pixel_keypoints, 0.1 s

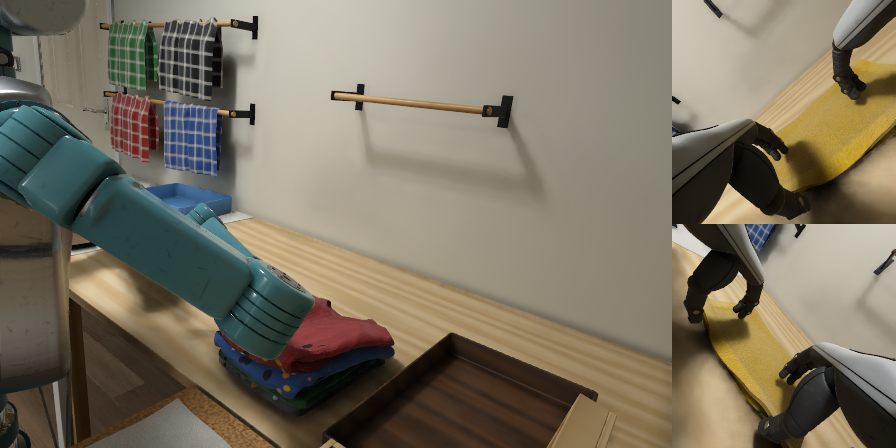R -208 140 956, -2 90 44, 36 -40 84, 62, tips 15 8 125, 21 85 126, 4 86 126. L -332 101 1048, 2 91 42, -56 35 -75, 62, tips 15 -8 125, 21 -85 125, 4 -86 125. Base. Camera 462, 8 -96 -28

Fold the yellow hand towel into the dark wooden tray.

R395528502387621499410587505t500500500i500500500m500500500 L345498502340580504366559499t500500500i500500500m500500500 B500500500
